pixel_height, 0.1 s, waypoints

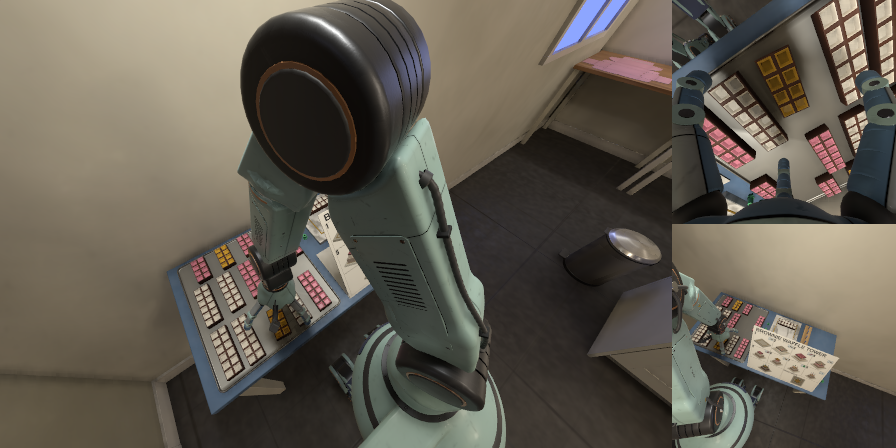R -160 641 187, -14 98 -11, -92 -8 39, 142, tips 0 -89 143, 77 44 143, -77 44 143. Base. Camera 700, 0 80 60, 100 0 0

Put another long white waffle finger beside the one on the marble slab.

R278307054499500501500t500500500i499500501m500501500 B500500500
